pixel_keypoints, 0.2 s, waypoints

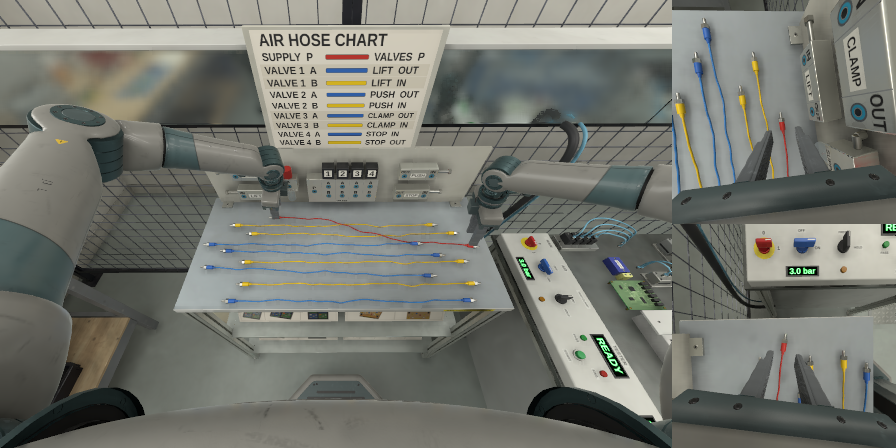R 440 39 810, 14 62 77, -17 79 -60, 39. L -208 -52 878, -13 40 91, 2 -91 41, 41. Base. Head 0 53. Camera 734, 0 -60 -80

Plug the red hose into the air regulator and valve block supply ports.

R643487522631514513633530526 L438457520442474513440490523 B499500500
